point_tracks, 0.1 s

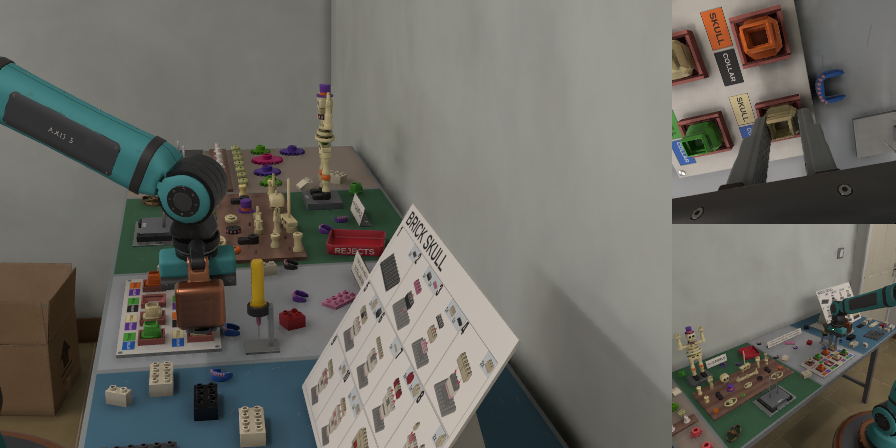R -208 151 1455, -1 90 43, 99 -6 15, 26. Base. Camera 641, 0 -95 -32
0: (196.1, 252.2, 1.403)
1: (185.0, 322.6, 1.452)
2: (215.0, 320.4, 1.459)
base: (0.000, 0.000, 0.000)

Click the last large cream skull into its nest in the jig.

0: (196.8, 251.0, 1.403)
1: (180.6, 321.7, 1.450)
2: (219.3, 319.3, 1.459)
